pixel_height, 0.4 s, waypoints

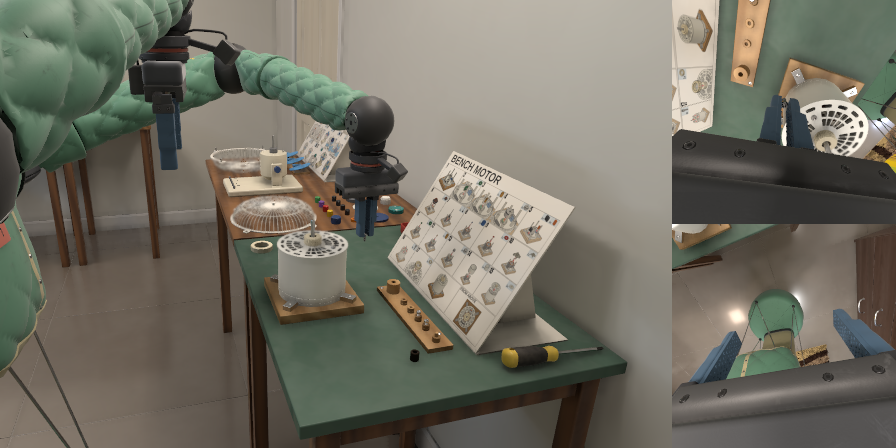R -224 171 733, 0 100 0, 22 0 -98, 110. L 66 370 959, 1 100 0, -93 1 -37, 8. Camera 540, 1 35 94, 100 -3 0

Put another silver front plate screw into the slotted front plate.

R171149368500500500500 L325197222500442501492
